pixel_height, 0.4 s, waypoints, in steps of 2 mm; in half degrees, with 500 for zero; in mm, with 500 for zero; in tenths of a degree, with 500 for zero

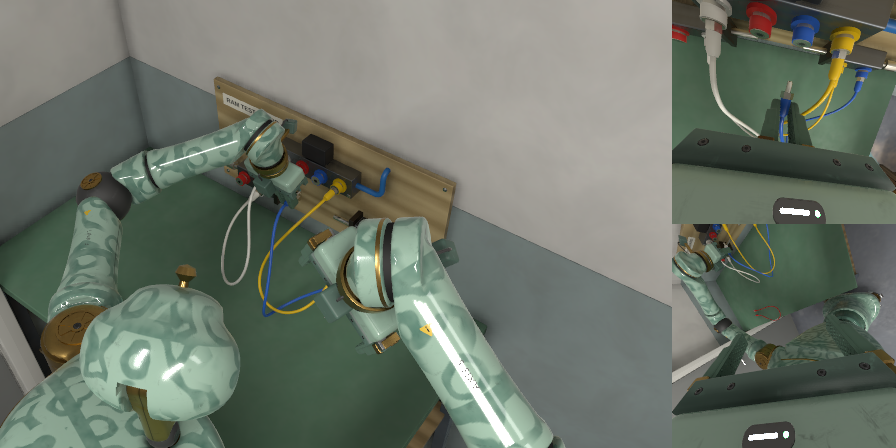R 15 618 504, -22 85 48, 56 51 -65, 110. L -75 920 1008, 21 94 25, 79 -1 -62, 12. Base. Camera 1943, 1 70 71, 100 -2 0

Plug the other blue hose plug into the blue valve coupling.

R335300663500500500500 L299190514497495502488 B500500500
